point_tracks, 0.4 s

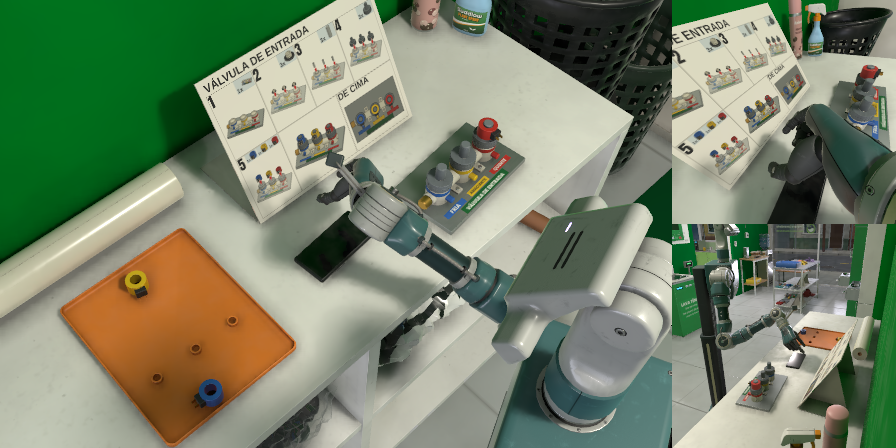R -6 -70 1420, -60 15 79, 52 -68 52, 34, tips 15 13 124, 15 81 125, 6 43 74, -10 41 66, -21 39 59. Base. Camera 2127, 1 -58 -81
0: (373.7, 170.9, 1.326)
1: (324.1, 194.1, 1.406)
2: (339.4, 174.9, 1.434)
3: (0.015, 0.013, 0.124)
4: (0.015, 0.081, 0.125)
5: (0.006, 0.043, 0.074)
6: (-0.010, 0.041, 0.066)
7: (-0.021, 0.039, 0.059)
base: (0.000, 0.000, 0.000)

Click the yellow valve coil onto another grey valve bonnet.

0: (319.9, 197.6, 1.307)
1: (271.6, 219.6, 1.386)
2: (287.6, 199.4, 1.414)
